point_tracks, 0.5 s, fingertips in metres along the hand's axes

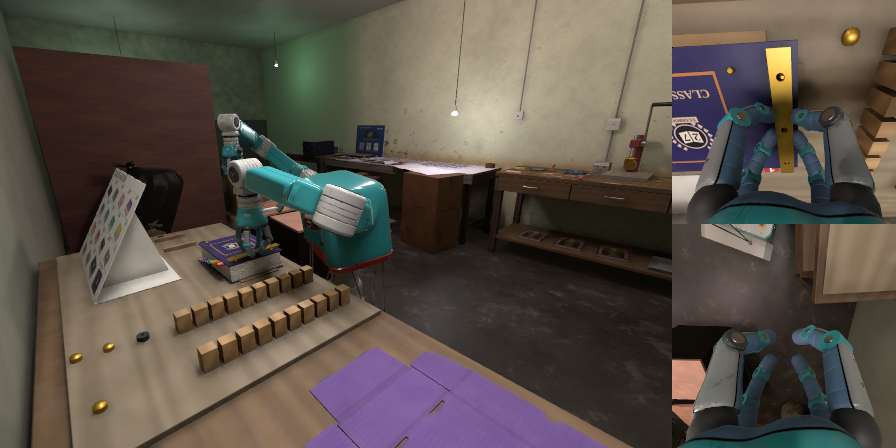R -432 -210 1373, 2 95 31, -99 -2 13, 28, tips 0 -21 123, 21 0 123, 0 21 124, -21 0 123. L -222 73 879, 3 95 31, 99 1 -12, 19, tips 0 17 121, 18 0 122, 0 -16 121, -20 0 122. Base. Camera 410, -1 -95 -30
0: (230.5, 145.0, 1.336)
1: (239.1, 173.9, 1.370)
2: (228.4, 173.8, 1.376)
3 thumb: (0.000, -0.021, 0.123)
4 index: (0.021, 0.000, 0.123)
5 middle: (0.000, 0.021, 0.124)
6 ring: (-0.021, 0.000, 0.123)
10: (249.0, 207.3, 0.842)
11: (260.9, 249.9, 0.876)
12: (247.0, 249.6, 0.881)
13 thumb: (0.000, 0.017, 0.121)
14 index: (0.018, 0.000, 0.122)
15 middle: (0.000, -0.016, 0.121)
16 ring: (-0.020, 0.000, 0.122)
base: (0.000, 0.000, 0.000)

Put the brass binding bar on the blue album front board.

0: (230.4, 145.0, 1.336)
1: (239.1, 173.9, 1.370)
2: (228.4, 173.8, 1.376)
3 thumb: (0.000, -0.020, 0.123)
5 middle: (0.000, 0.020, 0.124)
10: (249.2, 208.2, 0.842)
11: (258.4, 250.6, 0.878)
12: (249.7, 250.4, 0.881)
13 thumb: (0.000, -0.005, 0.107)
14 index: (-0.008, 0.003, 0.107)
15 middle: (0.000, 0.013, 0.100)
16 ring: (0.003, 0.003, 0.109)
